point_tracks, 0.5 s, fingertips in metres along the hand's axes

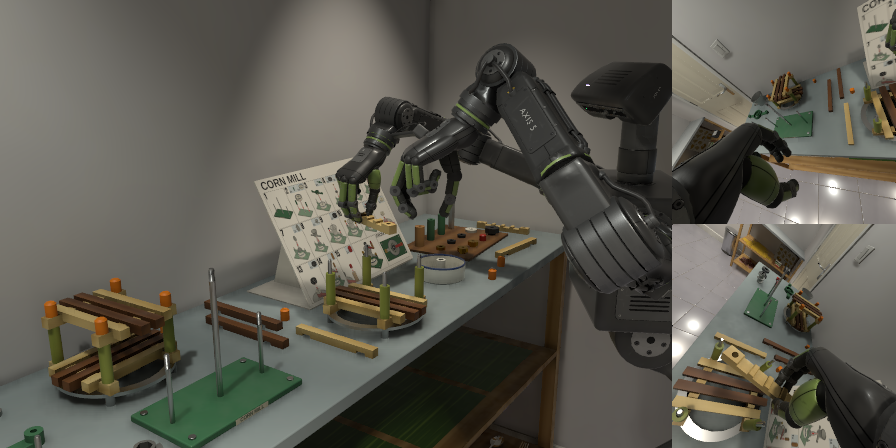R 53 -19 1362, 3 96 27, -79 19 -58, 14, tips 15 31 124, 23 60 125, 6 59 125, -10 42 56, -22 42 50. L 138 -23 989, 3 97 25, 100 -1 -7, 33, tips 15 -23 125, 24 -71 125, 6 -71 125, -10 -40 66, -22 -39 59. Base. Camera 545, -2 -97 -26
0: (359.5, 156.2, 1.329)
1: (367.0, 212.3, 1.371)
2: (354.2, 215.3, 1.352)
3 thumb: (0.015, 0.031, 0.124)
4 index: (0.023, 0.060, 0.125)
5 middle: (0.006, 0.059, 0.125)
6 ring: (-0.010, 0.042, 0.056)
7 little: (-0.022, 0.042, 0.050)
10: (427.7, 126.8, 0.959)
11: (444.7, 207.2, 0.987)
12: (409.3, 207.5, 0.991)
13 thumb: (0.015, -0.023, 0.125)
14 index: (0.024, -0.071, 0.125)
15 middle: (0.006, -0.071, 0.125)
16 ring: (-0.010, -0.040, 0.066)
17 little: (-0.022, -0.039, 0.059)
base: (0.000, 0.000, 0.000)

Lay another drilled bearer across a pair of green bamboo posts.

0: (342.1, 186.5, 1.258)
1: (346.3, 245.5, 1.297)
2: (340.2, 248.1, 1.282)
3 thumb: (0.014, 0.040, 0.122)
4 index: (0.023, 0.056, 0.124)
5 middle: (0.006, 0.055, 0.123)
6 ring: (-0.010, 0.043, 0.056)
7 little: (-0.021, 0.042, 0.050)
10: (427.9, 126.9, 0.958)
11: (445.0, 207.3, 0.987)
12: (409.3, 207.6, 0.991)
13 thumb: (0.015, -0.022, 0.125)
17 little: (-0.021, -0.039, 0.059)
